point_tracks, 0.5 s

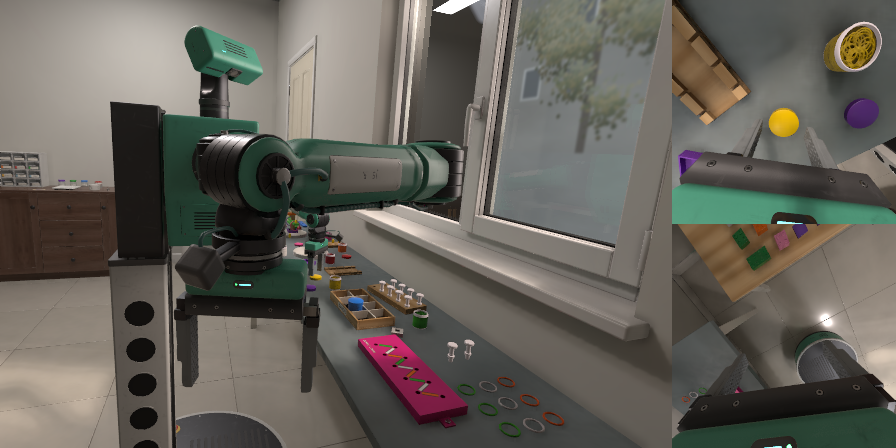R -91 156 388, -5 98 18, -100 -5 -1, 110. L -80 182 1473, -5 98 19, -42 15 -89, 62. Base. Camera 494, 6 -98 -19
0: (248.5, 262.1, 0.366)
1: (310.1, 376.1, 0.389)
2: (185.2, 370.2, 0.388)
10: (315.8, 239.6, 1.451)
11: (309.6, 272.0, 1.437)
12: (319.4, 266.6, 1.510)
base: (0.000, 0.000, 0.000)

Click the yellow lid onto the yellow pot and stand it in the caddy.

0: (248.7, 261.9, 0.367)
1: (310.3, 375.8, 0.389)
2: (185.4, 369.9, 0.388)
10: (315.7, 245.0, 1.455)
11: (309.4, 277.3, 1.441)
12: (319.2, 271.7, 1.514)
